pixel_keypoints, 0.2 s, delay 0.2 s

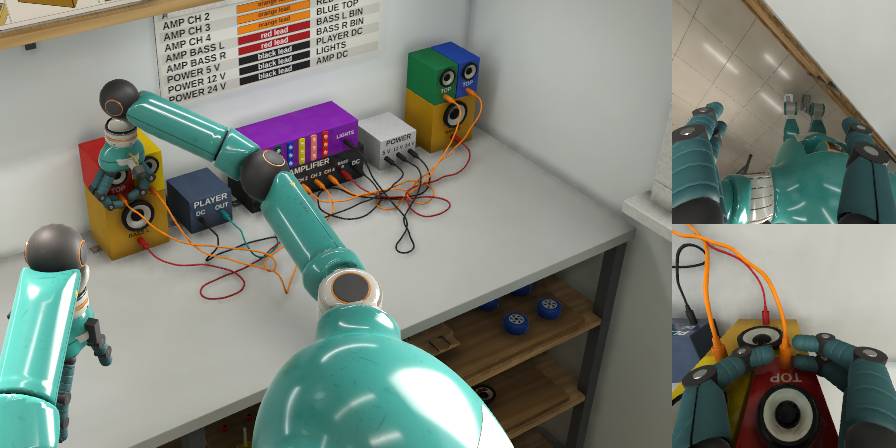R -416 -42 1997, -9 80 60, -79 31 -53, 17, tips 0 -18 130, 12 16 131, -12 17 131. L -349 229 1390, -1 83 56, 28 -53 80, 126, tips 0 75 145, 12 -74 147, -12 -74 147. Base. Camera 1231, 2 -83 -56

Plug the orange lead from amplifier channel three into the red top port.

R288381491299453492279463491t500499500i500501500m500500500 L234647500 B500500500
